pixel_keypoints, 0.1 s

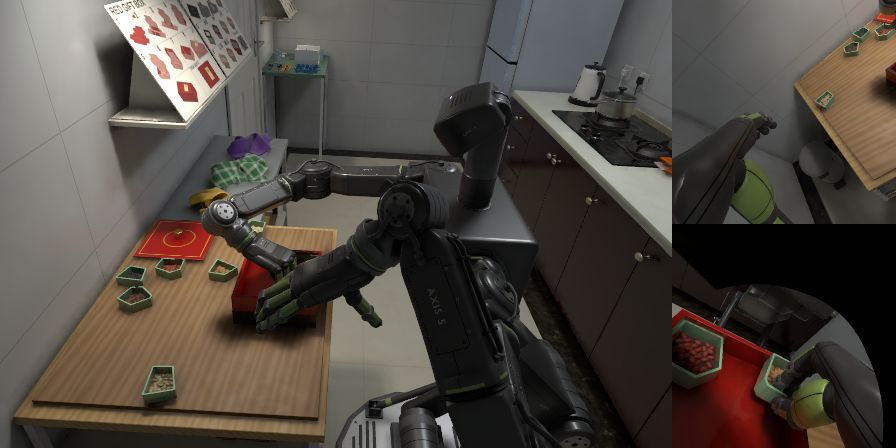R -115 143 1056, 19 86 48, 95 -3 -33, 0, tips 15 38 124, 24 51 125, 6 52 125, -10 42 56, -22 42 51. L -22 138 629, -3 85 53, 100 5 -2, 96, tips 15 30 113, 21 -123 113, 4 -124 114, -12 -124 110, -29 -119 91. Base. Camera 798, 4 -84 -54

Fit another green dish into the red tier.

R438532505448596505455596505t501513496i498493497m500493497r500500500l500500500 L485541499t500500500i500500500m500500501r499499500l500498499 B500500500
